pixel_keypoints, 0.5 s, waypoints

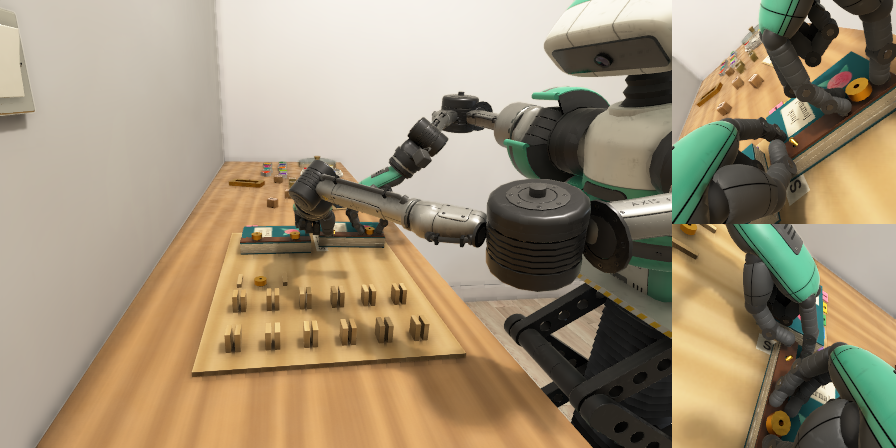R 73 8 854, -3 94 33, -99 -6 8, 23, tips 14 28 124, 24 66 125, 5 65 124, -10 43 56, -22 42 51. L -31 43 822, -4 83 55, 3 55 -83, 0, tips 33 -78 95, 29 -110 121, 5 -40 64, -10 -37 58, -22 -38 54. Base. Camera 330, 3 -95 -32

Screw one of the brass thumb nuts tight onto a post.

R537422501539501523526508478t501499500i500501500m501501501r500497509l500498507 L485456502484537500484528500t501500500i500506501m500500500r500500500l500500500 B500500500
